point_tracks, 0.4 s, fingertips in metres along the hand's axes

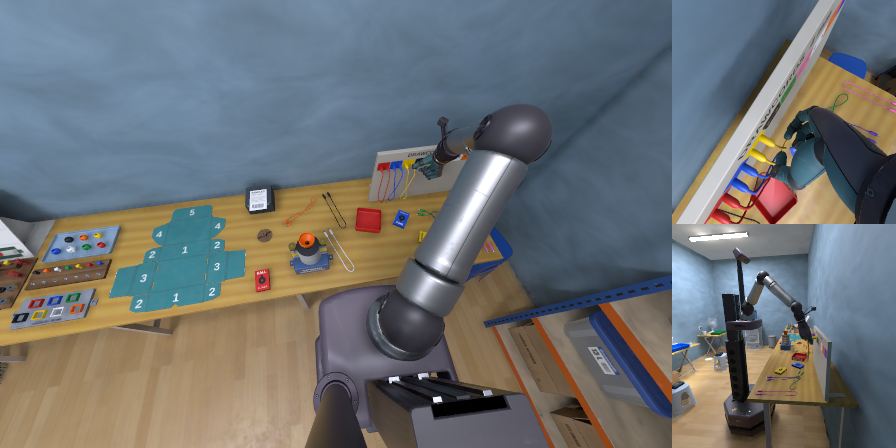R 324 -218 910, -63 20 75, 77 4 63, 11, tips 18 29 107, 18 65 108, 6 43 74, -10 41 66, -22 39 58. Base. Camera 902, 0 -51 -86
0: (444.1, 156.7, 0.819)
1: (412.6, 168.5, 0.900)
2: (416.8, 170.0, 0.919)
3 thumb: (0.018, 0.029, 0.107)
4 index: (0.018, 0.065, 0.108)
5 middle: (0.006, 0.043, 0.074)
6 ring: (-0.010, 0.041, 0.066)
7 little: (-0.022, 0.039, 0.058)
base: (0.000, 0.000, 0.000)

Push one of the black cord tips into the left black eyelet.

0: (457.8, 166.2, 0.766)
1: (423.7, 177.7, 0.851)
2: (428.2, 179.7, 0.868)
3 thumb: (0.018, 0.029, 0.106)
4 index: (0.017, 0.064, 0.108)
5 middle: (0.006, 0.043, 0.075)
7 little: (-0.021, 0.039, 0.060)
